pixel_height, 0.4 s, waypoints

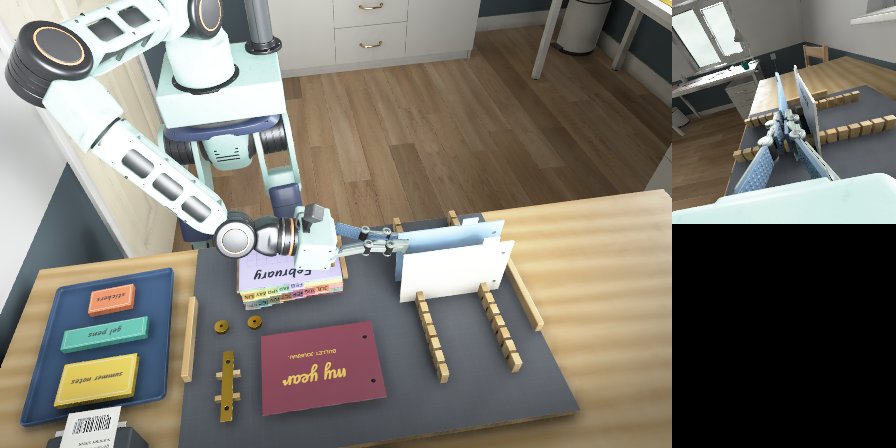R 79 615 542, 96 26 13, 13 0 -99, 3. Base. Camera 745, -3 72 69, 100 5 0

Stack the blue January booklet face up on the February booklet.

R378213208500500500497
